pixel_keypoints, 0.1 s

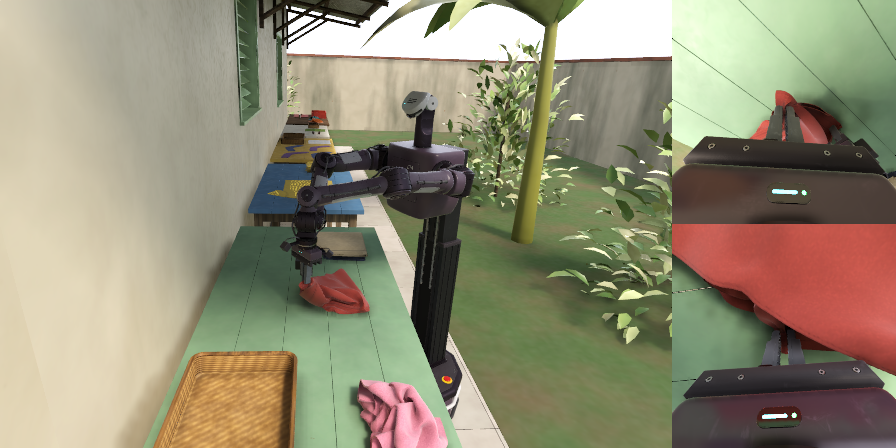R -116 245 1654, -4 94 34, 2 34 -94, 9. L -101 186 1409, -4 93 35, -62 -30 72, 4. Base. Camera 1625, 3 -94 -35

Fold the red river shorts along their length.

R470550499470590496470593503 L470532500468579497470582502 B500500500
